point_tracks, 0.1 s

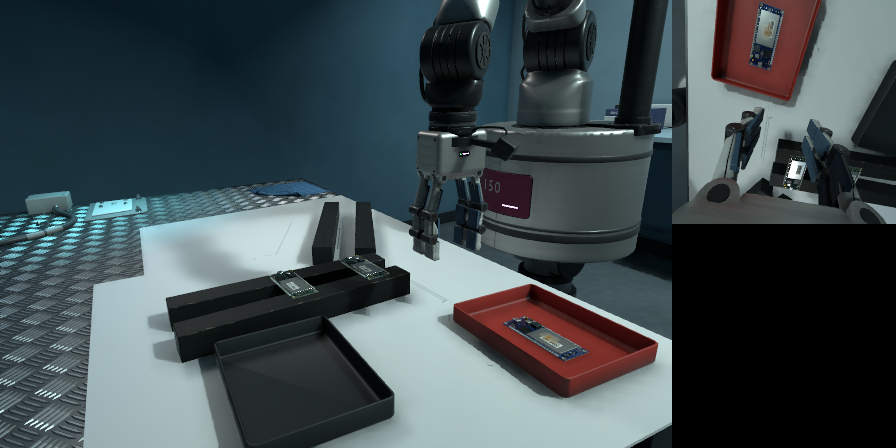R 165 22 642, 3 95 30, -89 16 -42, 64. Camera 340, -4 -96 -29
0: (449.7, 157.0, 0.606)
1: (467.9, 233.0, 0.660)
2: (423.0, 243.0, 0.624)

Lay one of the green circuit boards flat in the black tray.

0: (418.8, 157.7, 0.627)
1: (431.4, 227.7, 0.695)
2: (387.6, 237.1, 0.659)
